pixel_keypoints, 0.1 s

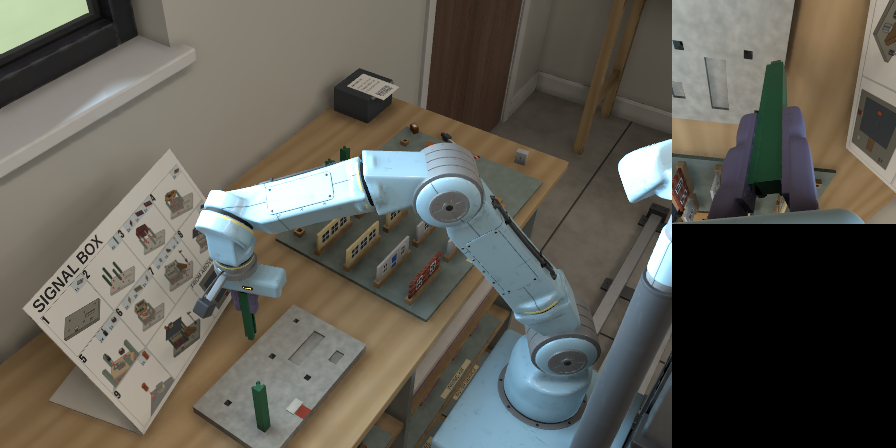R -159 135 1198, 1 73 68, -97 -16 19, 15. Base. Camera 1062, 0 -73 -68

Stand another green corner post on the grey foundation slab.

R387574470403651471388644473
